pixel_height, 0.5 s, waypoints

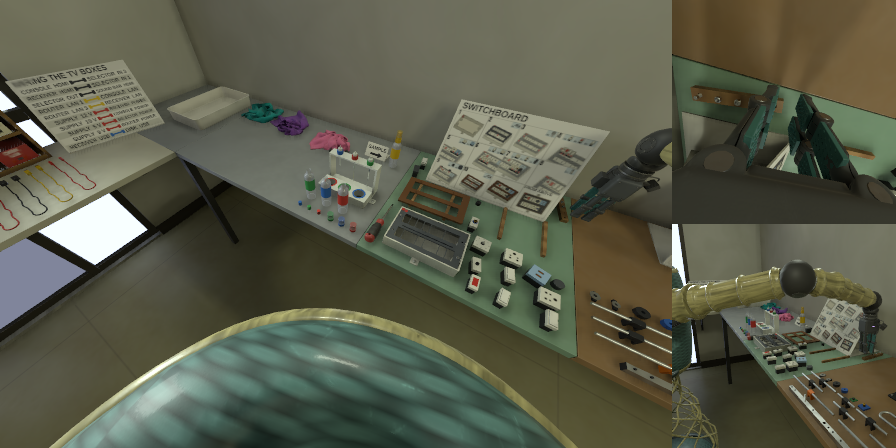R 803 537 494, -1 100 0, -54 -1 -84, 24. Base. Camera 602, 0 77 63, 100 0 0

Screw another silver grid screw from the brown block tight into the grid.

R578202053501545499500 B500500501
